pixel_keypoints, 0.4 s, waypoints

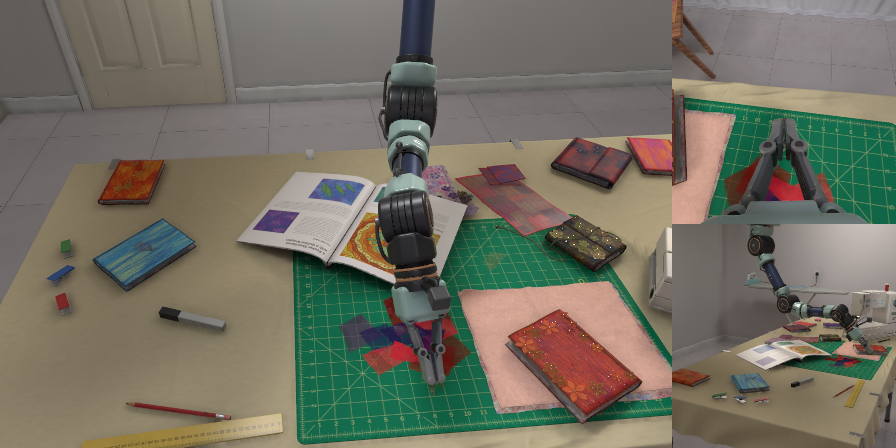R 143 219 771, 17 99 -2, -97 16 -18, 1. Camera 750, -1 -76 -65

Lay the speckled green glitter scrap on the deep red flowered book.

R658560503685671510676677509
